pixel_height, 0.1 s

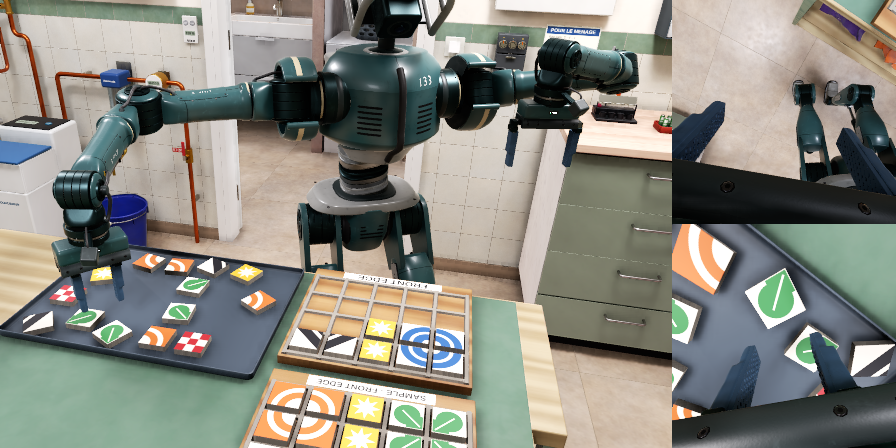R -395 576 809, 0 100 1, -81 0 -59, 50. L 428 396 1079, 0 100 0, -100 0 -5, 110. Base. Camera 640, 1 46 89, 100 -3 0

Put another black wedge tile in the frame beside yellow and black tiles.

R067296065500510501500 L537159245 B500500500
